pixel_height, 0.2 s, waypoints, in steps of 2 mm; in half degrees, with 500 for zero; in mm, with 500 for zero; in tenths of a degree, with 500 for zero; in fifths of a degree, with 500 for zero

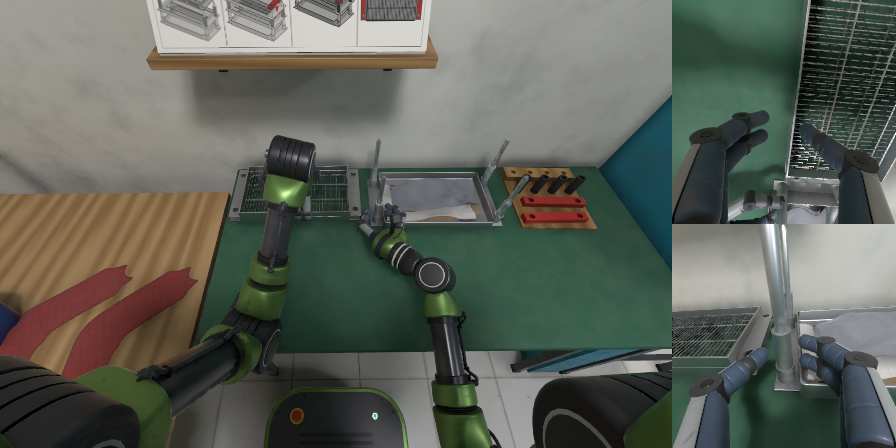R 112 620 471, -10 24 97, 99 0 10, 32, tips 0 -25 145, 12 24 146, -12 24 146. L -79 593 469, 0 100 0, 0 0 100, 33, tips 0 26 146, 12 -24 146, -12 -25 147. Base. Head 0 55. Camera 1474, 0 82 57, 100 0 0

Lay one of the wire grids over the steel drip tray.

R378212427501500500501t500499500i500500500m500500500 L304206440501500500501t500501500i500500500m500500500 B500500500
